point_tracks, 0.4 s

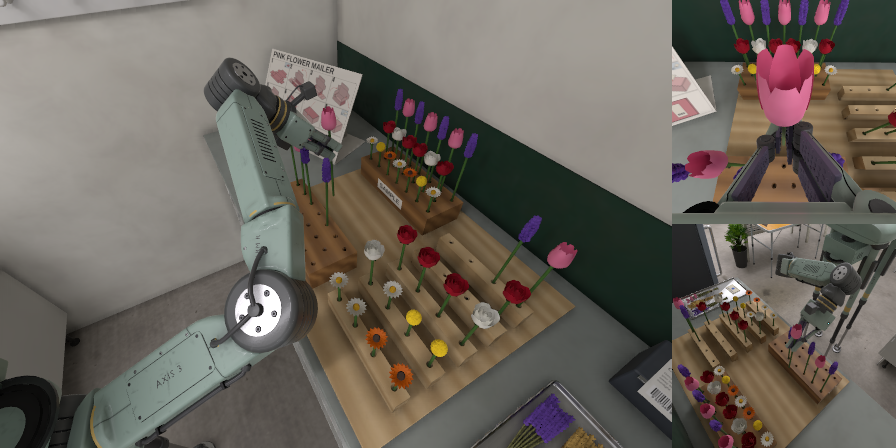R -14 -171 675, 64 21 74, 48 64 -60, 4. Base. Camera 645, -2 -68 -74
0: (288.8, 122.9, 0.586)
1: (326.4, 144.8, 0.682)
2: (331.4, 150.0, 0.667)
base: (0.000, 0.000, 0.000)

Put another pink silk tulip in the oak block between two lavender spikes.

0: (271.0, 142.3, 0.594)
1: (310.6, 161.8, 0.690)
2: (314.7, 166.6, 0.677)
